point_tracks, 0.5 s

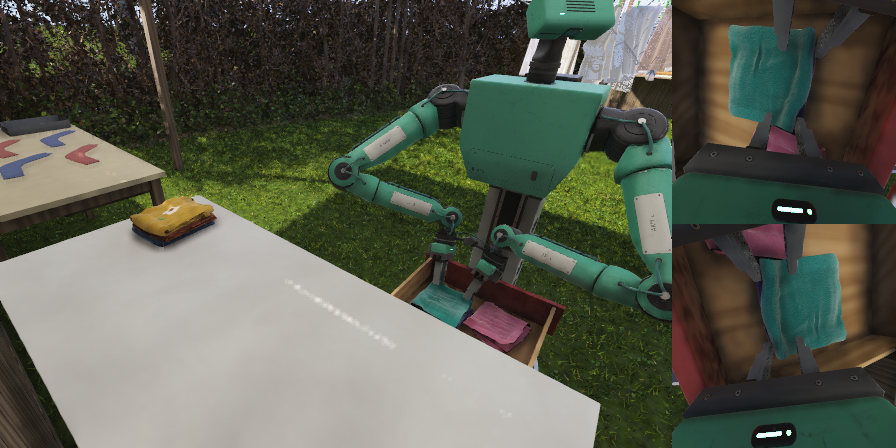R 338 184 1142, -14 99 6, -57 -3 -82, 34. L 415 220 1082, -44 86 26, 57 4 82, 34. Base. Camera 1461, 3 -87 -49
0: (443.6, 243.0, 1.135)
1: (440.5, 278.1, 1.164)
2: (435.1, 279.8, 1.120)
10: (489.7, 261.8, 1.051)
11: (470.6, 292.8, 1.104)
12: (466.2, 295.0, 1.059)
base: (0.000, 0.000, 0.000)

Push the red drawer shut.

0: (446.4, 225.9, 1.126)
1: (443.2, 261.7, 1.156)
2: (437.9, 262.8, 1.111)
10: (499.1, 245.3, 1.033)
11: (479.2, 277.7, 1.086)
12: (475.1, 279.3, 1.041)
